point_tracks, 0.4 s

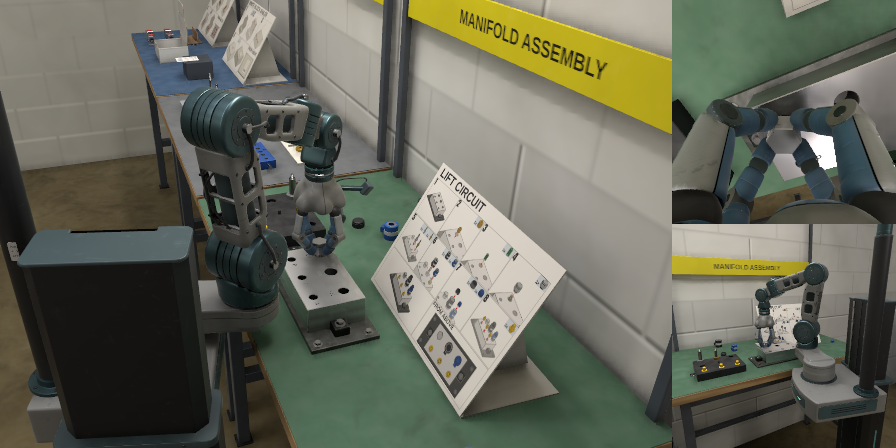R -35 42 1369, -1 87 49, -73 33 -60, 25, tips 0 -22 157, 22 0 157, 0 23 157, -22 0 157. Base. Camera 1701, 1 -87 -49
0: (318.5, 192.7, 1.310)
1: (326.6, 239.1, 1.382)
2: (310.8, 246.6, 1.355)
3: (0.000, -0.022, 0.157)
4: (0.022, 0.000, 0.157)
5: (0.000, 0.023, 0.157)
6: (-0.022, 0.000, 0.157)
base: (0.000, 0.000, 0.000)

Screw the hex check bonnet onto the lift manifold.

0: (318.5, 193.8, 1.310)
1: (324.4, 241.7, 1.377)
2: (312.9, 246.1, 1.361)
3: (0.000, -0.007, 0.150)
4: (-0.002, 0.000, 0.144)
5: (0.000, 0.000, 0.145)
6: (0.001, 0.000, 0.145)
